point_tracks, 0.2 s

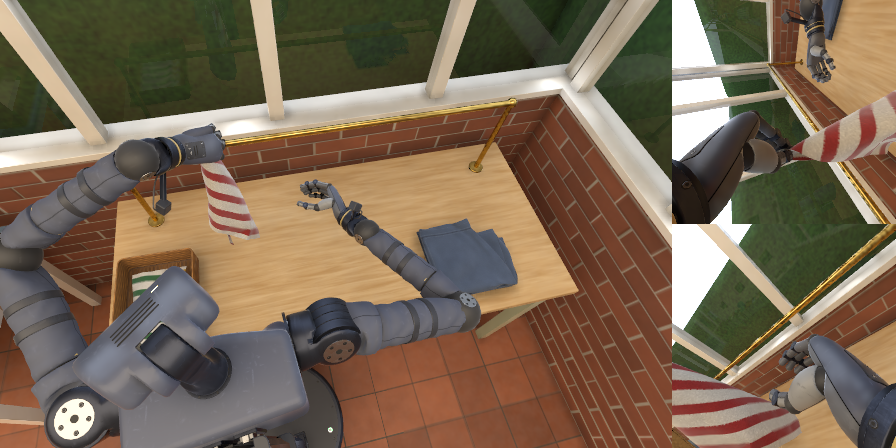R -96 -83 1104, -99 -5 17, 13 -86 50, 40, tips 15 19 124, 21 75 125, 4 74 125, -12 75 121, -27 76 109. L -296 -181 890, -20 -34 92, -98 11 -17, 0, tips 15 -43 124, 21 -52 126, 4 -48 126, -13 -47 122, -27 -49 109. Base. Camera 1273, 3 -50 -87
0: (342.8, 196.1, 1.084)
1: (300.5, 203.1, 1.089)
2: (303.9, 186.2, 1.119)
3: (0.015, 0.019, 0.124)
4: (0.021, 0.075, 0.125)
5: (0.004, 0.074, 0.125)
6: (-0.012, 0.075, 0.121)
7: (-0.027, 0.076, 0.109)
10: (202.8, 155.3, 0.780)
11: (204.7, 146.7, 0.888)
12: (213.5, 146.0, 0.892)
13: (0.015, -0.043, 0.124)
14: (0.021, -0.052, 0.126)
15: (0.004, -0.048, 0.126)
16: (-0.013, -0.047, 0.122)
17: (-0.027, -0.049, 0.109)
base: (0.000, 0.000, 0.000)

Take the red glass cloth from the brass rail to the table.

0: (342.4, 194.8, 1.088)
1: (300.1, 202.3, 1.091)
2: (303.3, 185.2, 1.121)
6: (-0.012, 0.075, 0.122)
7: (-0.027, 0.077, 0.109)
10: (197.6, 157.4, 0.778)
11: (205.2, 147.8, 0.888)
12: (214.0, 147.9, 0.891)
13: (0.017, -0.064, 0.115)
14: (0.020, -0.037, 0.121)
15: (0.005, -0.042, 0.122)
17: (-0.028, -0.049, 0.110)
